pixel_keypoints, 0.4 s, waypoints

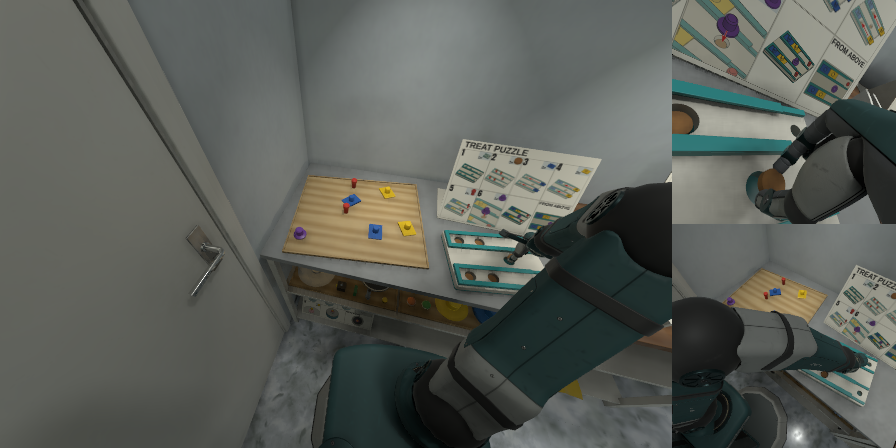R 579 104 728, 0 65 76, 74 -51 43, 11, tips 16 28 124, 16 64 125, 6 45 63. Base. Camera 678, 0 -65 -76

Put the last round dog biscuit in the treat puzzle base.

R697517519672552520675547513t501510498i501491498m500500500 B500500500
